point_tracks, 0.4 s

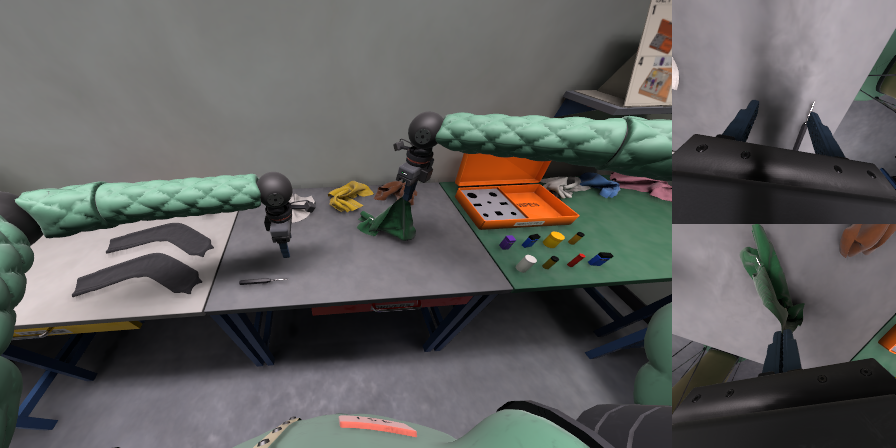R 230 -90 717, 0 71 70, 74 -47 48, 2. L -154 64 703, 0 71 70, 8 70 -71, 68. Base. Head -5 44. Camera 1440, 0 -71 -70
0: (416.4, 161.0, 0.632)
1: (404.8, 196.4, 0.712)
2: (408.8, 193.6, 0.722)
10: (279.5, 215.1, 0.619)
11: (285.0, 254.5, 0.672)
12: (287.0, 233.0, 0.734)
base: (0.000, 0.000, 0.000)
head: (-0.088, 0.767)

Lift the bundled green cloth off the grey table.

0: (418.6, 174.1, 0.648)
1: (407.8, 207.6, 0.726)
2: (409.9, 204.3, 0.738)
10: (295.4, 204.9, 0.633)
11: (299.5, 245.5, 0.682)
12: (300.4, 223.3, 0.751)
